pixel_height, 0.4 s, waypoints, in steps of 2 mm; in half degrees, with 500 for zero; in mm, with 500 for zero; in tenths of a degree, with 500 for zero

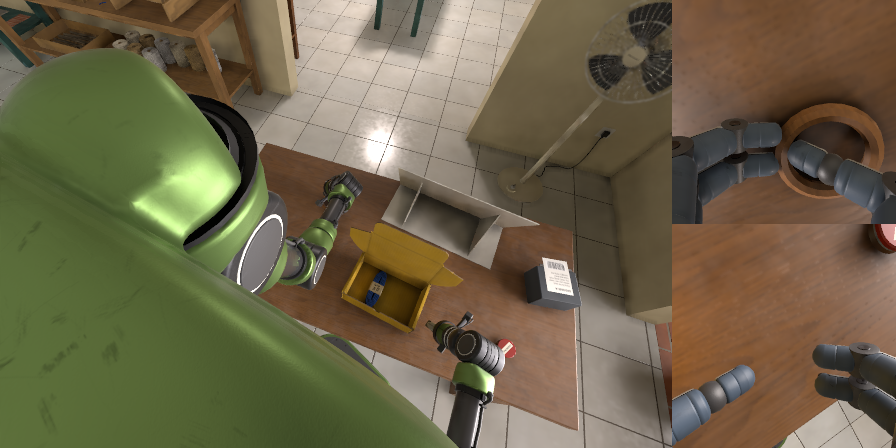R 336 900 94, 33 94 -1, 69 -25 -68, 40, tips 0 -29 129, 12 27 130, -12 28 130. L -6 945 590, 0 100 0, -60 0 80, 4, tips 0 11 128, 12 -10 130, -12 -10 130. Base. Camera 1725, 0 88 48, 100 0 0

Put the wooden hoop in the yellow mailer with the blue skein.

R449342413500500500501t500500499i500500500m500501500 L333200429500502500496t500493496i500506497m500506497 B500500500
